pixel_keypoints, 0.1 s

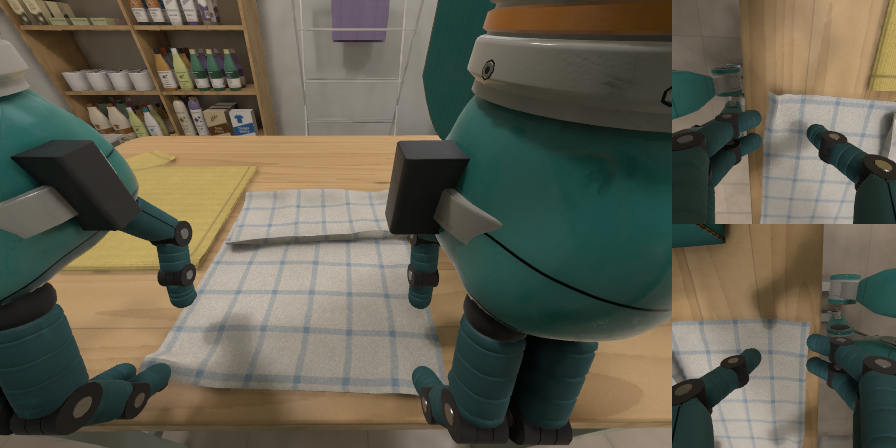R 68 75 157, 1 74 67, -1 67 -74, 40, tips 0 -29 145, 12 28 147, -12 28 147. L -127 75 160, 0 75 66, 0 -66 75, 40, tips 0 29 146, 12 -28 146, -12 -28 147. Base. Head 0 40. Camera 209, 0 -77 -64

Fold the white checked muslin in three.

R681483533581613525606760511t500500500i500500501m500499500 L165467551348607532294745519t500500500i500500500m500500500
